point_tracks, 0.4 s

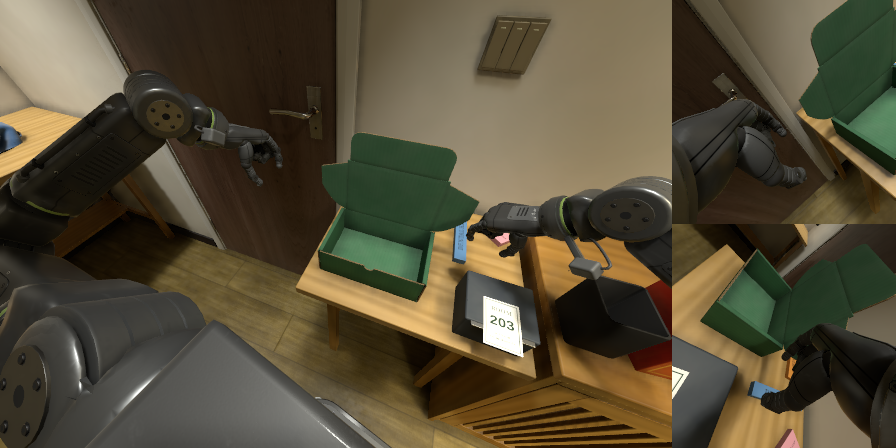R 292 40 472, 10 54 83, -79 -47 40, 32, tips 13 8 105, 13 69 105, 5 37 63, -8 34 56, -18 33 50. L -136 -106 495, 24 68 69, -54 69 -49, 30, tips 13 -10 105, 13 -68 105, 5 -37 63, -8 -34 55, -18 -33 50. Base. Camera 509, 0 -68 -73
0: (519.0, 206.4, 0.372)
1: (500.3, 250.4, 0.462)
2: (472.5, 236.9, 0.483)
3: (0.013, 0.008, 0.105)
4: (0.013, 0.069, 0.105)
5: (0.005, 0.037, 0.063)
6: (-0.008, 0.034, 0.056)
7: (-0.018, 0.033, 0.050)
10: (237.1, 111.9, 0.412)
11: (259.2, 178.2, 0.482)
12: (275.8, 163.8, 0.507)
13: (0.013, -0.010, 0.105)
14: (0.013, -0.068, 0.105)
15: (0.005, -0.037, 0.063)
16: (-0.008, -0.034, 0.055)
17: (-0.018, -0.033, 0.050)
base: (0.000, 0.000, 0.000)

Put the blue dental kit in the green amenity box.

0: (505.2, 211.8, 0.465)
1: (487.9, 241.5, 0.564)
2: (469.4, 236.3, 0.575)
3: (0.012, 0.012, 0.105)
4: (0.012, 0.066, 0.106)
6: (-0.008, 0.034, 0.055)
10: (254.7, 101.0, 0.422)
11: (294.4, 160.4, 0.483)
12: (304.0, 148.3, 0.496)
13: (0.013, -0.019, 0.105)
14: (0.013, -0.058, 0.105)
16: (-0.009, -0.034, 0.056)
17: (-0.017, -0.033, 0.050)
